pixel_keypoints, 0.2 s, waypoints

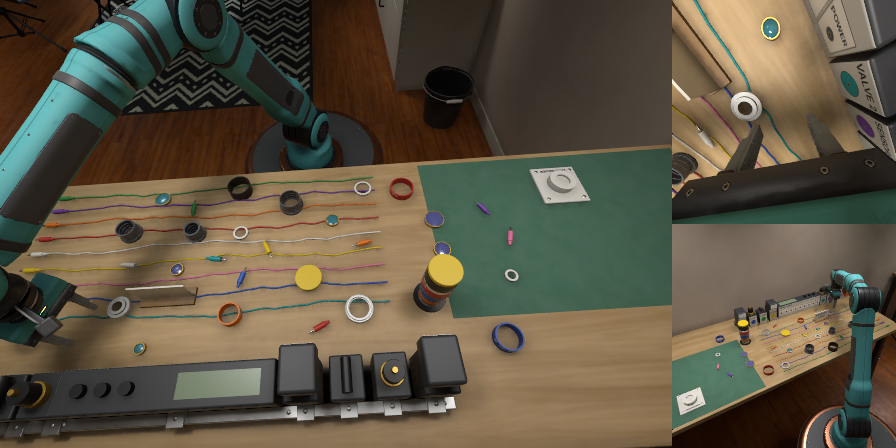R -513 197 635, 5 52 85, -26 83 -49, 62. Base. Camera 1432, -5 -52 -85

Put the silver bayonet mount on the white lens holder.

R216593530274595525252653525 B500500500
